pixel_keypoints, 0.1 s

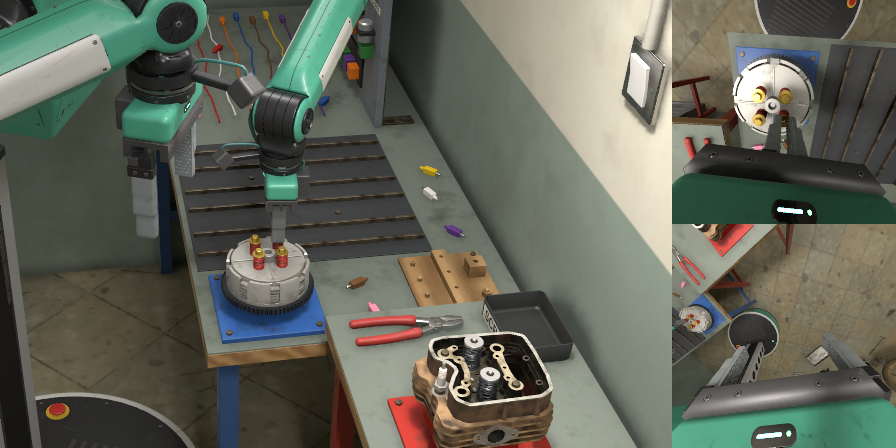R -176 -31 1161, -6 82 56, -20 54 -82, 110. L -92 12 1769, -6 83 56, -10 -56 82, 9. Base. Camera 1138, 5 -83 -56

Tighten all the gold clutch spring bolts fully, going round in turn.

R328300500350407500310505500 L444418503441509501442521505 B500500500
